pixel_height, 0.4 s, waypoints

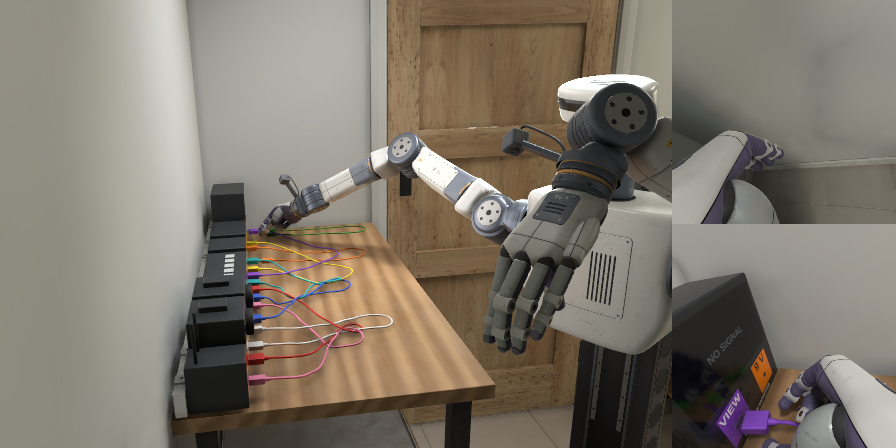R -243 518 1671, -75 65 -11, -16 -1 99, 18, tips 15 24 124, 15 70 126, 6 43 74, -10 40 66, -21 39 60. L 199 274 546, 0 100 0, 77 0 64, 96, tips 15 12 123, 21 -106 124, 4 -106 125, -13 -107 122, -28 -104 102. Base. Camera 551, -1 29 96, 100 2 0

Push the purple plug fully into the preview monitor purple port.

R261229032500500500492t500505500i500494500m500500500r500500500l500500500 B500500500
